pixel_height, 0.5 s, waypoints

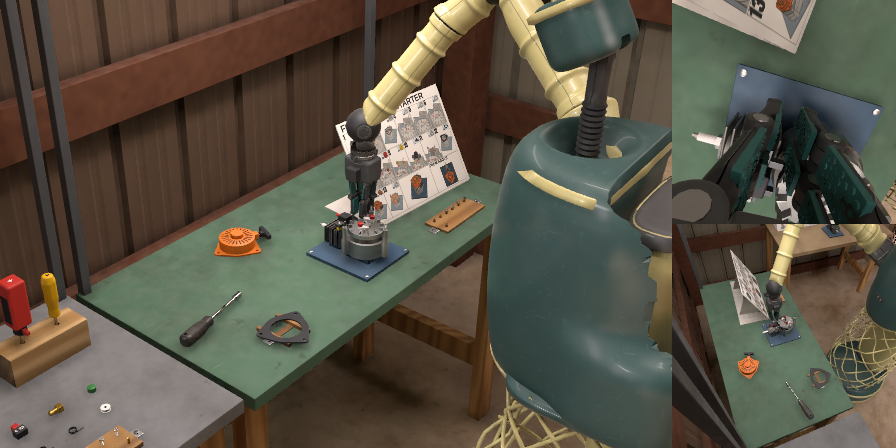R 73 1173 2108, 1 100 1, 77 0 -64, 15. Base. Camera 1279, 0 50 86, 100 0 0

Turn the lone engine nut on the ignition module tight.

R360206107499499500499 B500500499
